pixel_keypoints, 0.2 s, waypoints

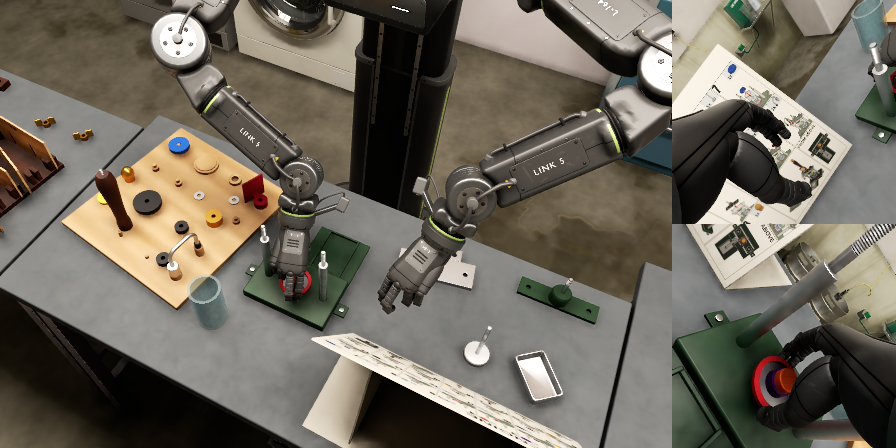R -73 102 1094, -10 58 81, -12 80 -59, 52, tips 13 8 104, 20 72 105, 6 73 105, -8 35 47, -19 35 43. L 104 106 931, -2 59 81, 73 -54 41, 50, tips 13 -8 105, 20 -70 106, 5 -71 105, -9 -34 56, -18 -33 50. Base. Camera 985, 2 -59 -81

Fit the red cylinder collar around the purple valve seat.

R463530504463564500457603508t502513499i499493500m500494499r499501499l500500500 L574536500581579501549621499t500501500r500500500l500500500 B500500500
